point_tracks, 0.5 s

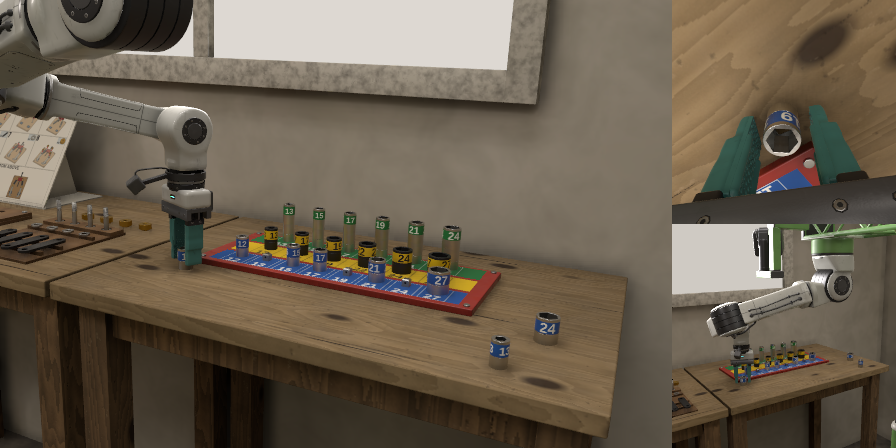R -268 55 1180, -4 97 23, -64 -21 74, 42. Base. Camera 356, 4 -97 -24
0: (184.8, 187.5, 1.152)
1: (193.8, 257.7, 1.157)
2: (177.3, 249.3, 1.203)
base: (0.000, 0.000, 0.000)

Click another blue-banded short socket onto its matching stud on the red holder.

0: (184.3, 187.1, 1.152)
1: (187.5, 254.4, 1.172)
2: (182.2, 251.8, 1.187)
